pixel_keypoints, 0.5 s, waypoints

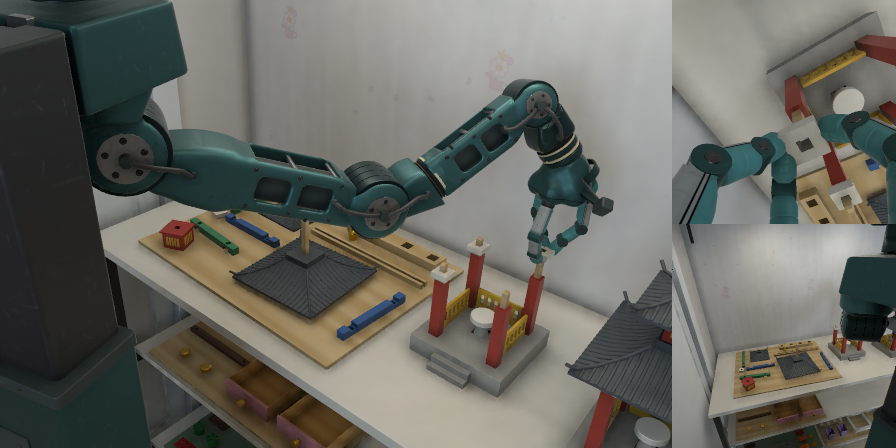R 337 35 1031, -3 86 51, -98 -12 15, 16, tips 0 -7 153, 31 18 152, -6 3 153. Base. Camera 732, 2 -87 -50

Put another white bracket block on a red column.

R721438508715539508700537506t500511493i488493496m514492491 B500500500
